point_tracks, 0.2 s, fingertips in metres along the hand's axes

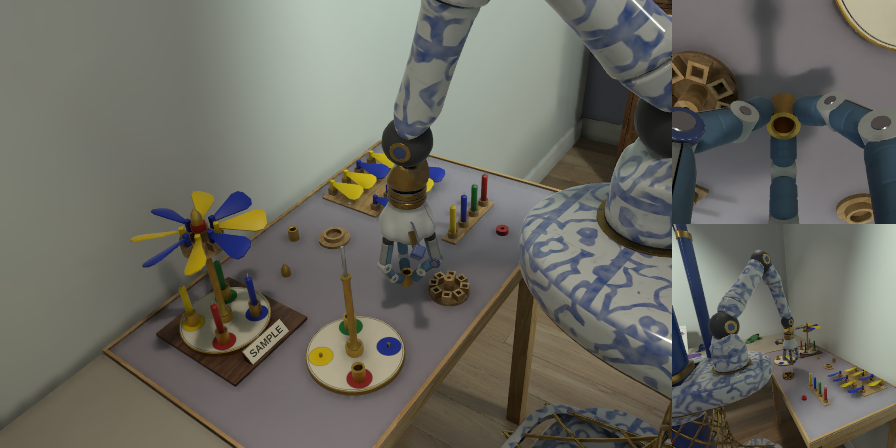R 119 82 1048, 6 80 59, -91 -20 37, 14, tips 0 -16 145, 13 7 145, -13 7 145. Base. Camera 761, -10 -80 -59
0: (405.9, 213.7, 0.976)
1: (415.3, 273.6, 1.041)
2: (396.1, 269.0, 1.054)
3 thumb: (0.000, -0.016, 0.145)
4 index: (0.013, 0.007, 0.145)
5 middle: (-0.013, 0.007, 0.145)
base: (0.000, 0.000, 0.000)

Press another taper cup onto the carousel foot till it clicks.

0: (405.1, 236.3, 0.934)
1: (410.6, 296.1, 1.002)
2: (398.3, 295.0, 1.006)
3 thumb: (0.000, 0.002, 0.135)
4 index: (-0.009, -0.005, 0.130)
5 middle: (0.009, -0.006, 0.129)
